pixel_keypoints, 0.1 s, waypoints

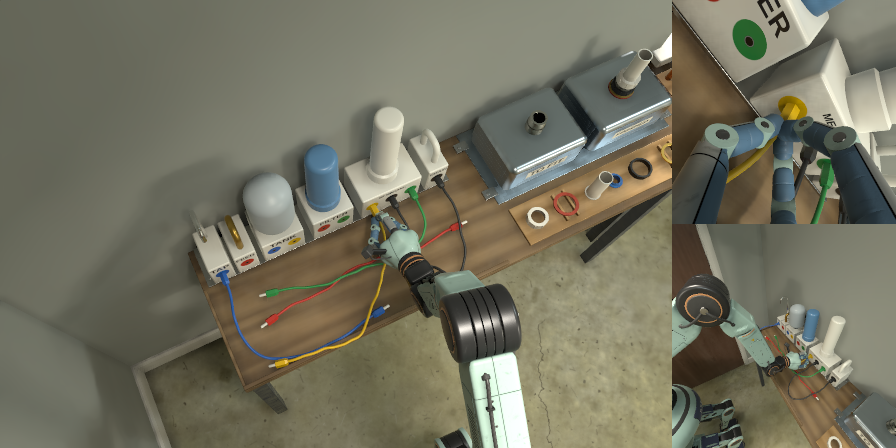R 99 -11 1456, -39 -61 69, 69 -68 -22, 0, tips 0 -9 147, 1 1 142, -9 4 146. Base. Camera 1414, -1 -36 -93

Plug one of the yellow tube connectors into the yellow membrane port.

R566542500539497500545488500t500512494i495496497m516492492 B501500500
